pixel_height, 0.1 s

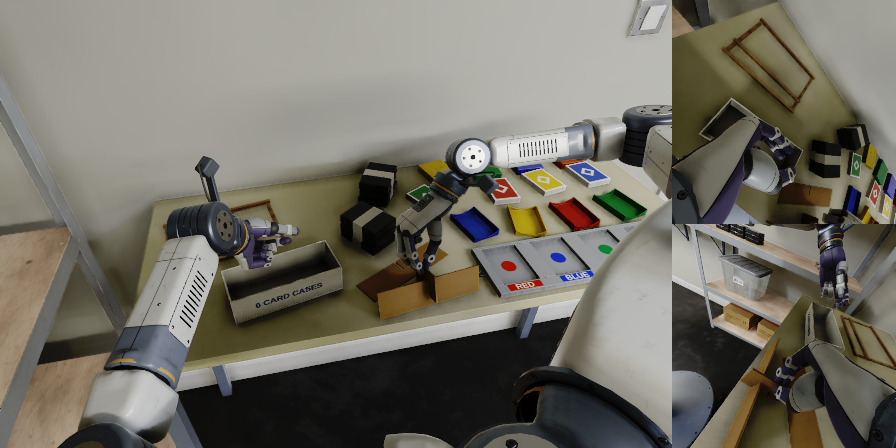R 142 608 616, 5 94 -33, -97 -3 -26, 0, tips 15 38 124, 24 51 125, 8 51 124, -10 43 56, -22 42 51. L -106 524 620, 79 38 48, 59 -69 -42, 17, tips 15 -31 124, 24 -63 126, 6 -63 125, -10 -40 66, -21 -39 59. Base. Camera 671, -2 63 78, 100 3 0

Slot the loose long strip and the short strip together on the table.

R420266061t505522491i497489495m497488493r500500500l500500500 L286233148500500500499t500499501i500501500m500500500r500500500l500500499 B500500500
